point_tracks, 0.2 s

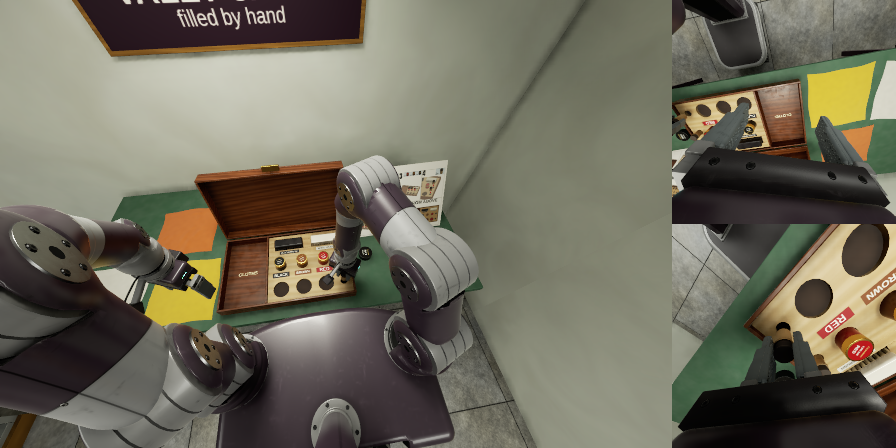R 29 183 814, 0 57 82, -89 -37 25, 27. L -361 158 555, -1 57 82, -98 -18 11, 94. Base. Head -8 55. Camera 1671, 0 -57 -82
0: (344.2, 259.0, 0.715)
1: (348.9, 276.1, 0.808)
2: (337.2, 270.6, 0.820)
10: (158.4, 267.0, 0.457)
11: (168.8, 282.0, 0.562)
12: (210.5, 291.5, 0.549)
base: (0.000, 0.000, 0.000)
head: (-0.140, 0.960)

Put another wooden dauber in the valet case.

0: (344.2, 259.5, 0.718)
1: (348.4, 276.3, 0.811)
2: (337.7, 271.2, 0.822)
10: (158.4, 267.1, 0.457)
11: (168.8, 282.1, 0.562)
12: (210.4, 291.6, 0.549)
